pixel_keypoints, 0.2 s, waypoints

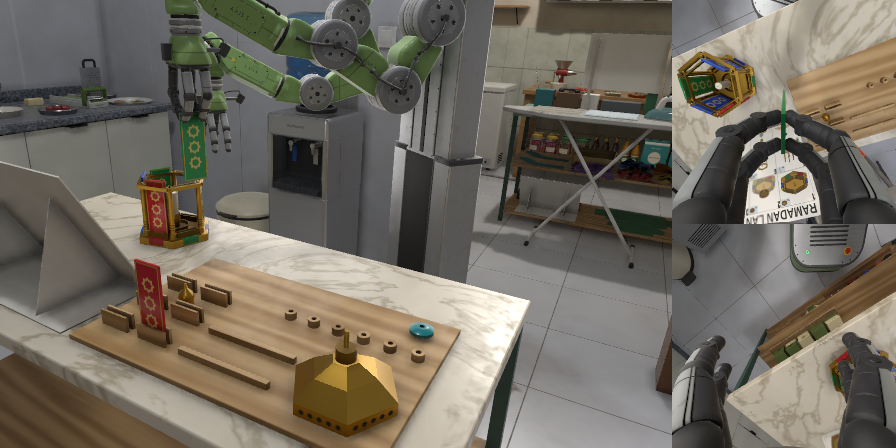R -347 -234 1477, -3 93 35, 44 33 -84, 126, tips 18 -74 147, 18 74 147, -18 74 147, -18 -74 147. L -288 -219 1026, -3 94 35, 63 29 -72, 0, tips 19 6 147, 18 -8 146, -18 -8 146, -18 7 146. Base. Camera 1315, 3 -94 -35

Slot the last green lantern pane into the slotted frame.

R377314500 L345240546351330545347328544t500483491i500526485m500520490r500483492
